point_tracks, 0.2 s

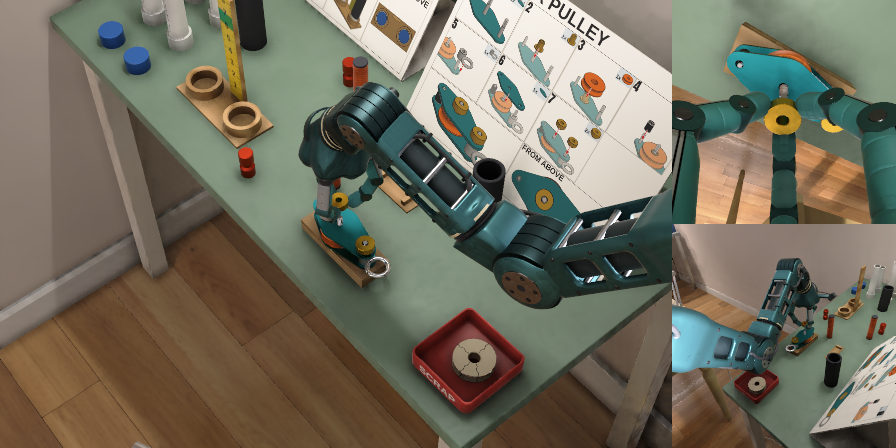R 4 -32 1549, 3 60 80, 61 62 -49, 21, tips 0 -20 151, 16 9 151, -16 9 150. Base. Camera 1316, -3 -60 -80
0: (335.9, 142.6, 1.453)
1: (329.0, 190.6, 1.559)
2: (347.4, 209.0, 1.539)
3: (0.000, -0.020, 0.151)
4: (0.016, 0.009, 0.151)
5: (-0.016, 0.009, 0.150)
base: (0.000, 0.000, 0.000)

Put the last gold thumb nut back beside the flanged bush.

0: (336.1, 145.3, 1.457)
1: (332.3, 196.1, 1.559)
2: (344.2, 208.0, 1.546)
3: (0.000, -0.013, 0.148)
4: (0.007, 0.004, 0.146)
5: (-0.006, 0.003, 0.145)
